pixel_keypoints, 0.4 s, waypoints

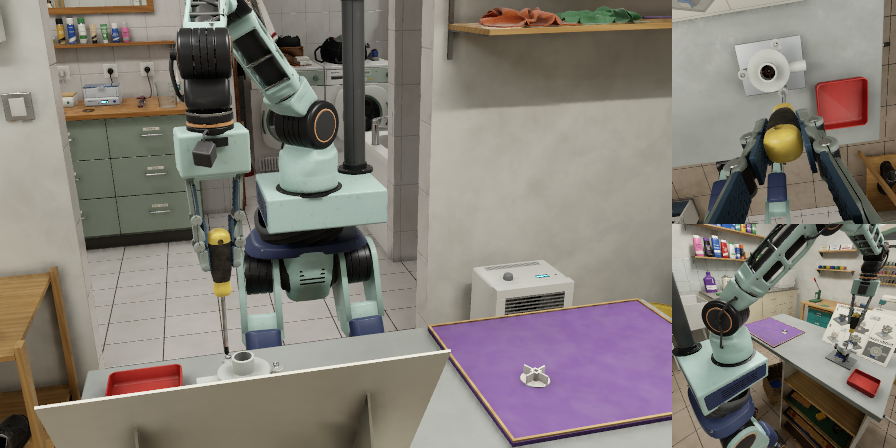R -168 42 961, 1 94 34, -94 12 -31, 31. Base. Camera 636, -2 -94 -34

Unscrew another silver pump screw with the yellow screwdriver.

R377429501387544501380552499 B500500500
